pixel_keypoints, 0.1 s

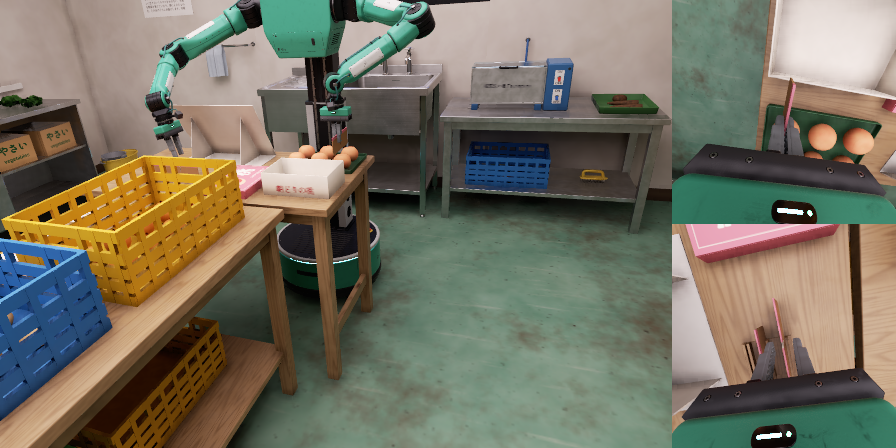R -637 -286 1888, 26 90 35, -34 43 -84, 27. L 7 -325 1794, 7 90 43, -94 -8 33, 2. Base. Camera 1435, -7 -90 -43

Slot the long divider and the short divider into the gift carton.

R320353514336392512328397513 L498325500499372499502372501 B500500500
